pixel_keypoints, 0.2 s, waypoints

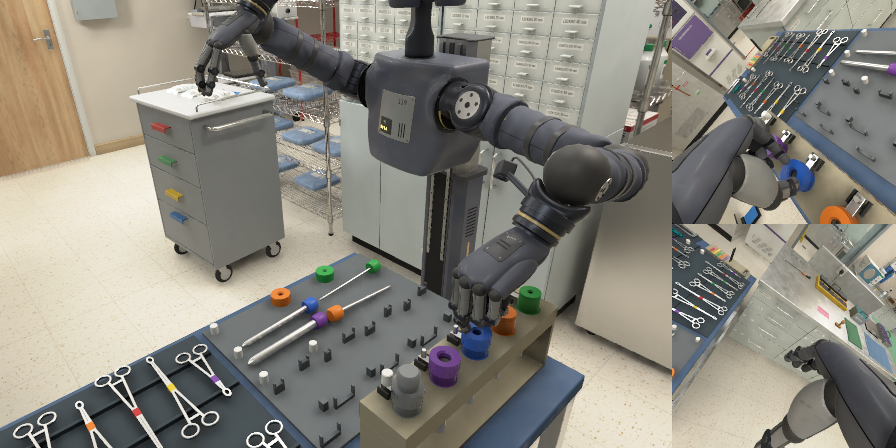R -197 -273 959, 3 89 46, -83 28 -49, 96, tips 15 -12 123, 21 106 124, 4 106 125, -13 107 122, -28 104 102. L 186 128 647, 3 89 46, 93 -19 31, 8, tips 15 -30 125, 15 -63 125, 6 -44 74, -10 -40 66, -21 -39 59. Base. Camera 590, -3 -89 -46

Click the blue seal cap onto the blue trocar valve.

R391194500 L631499513633612513612621510t500506500i500495500m500500500r500500500l500500501 B500500500
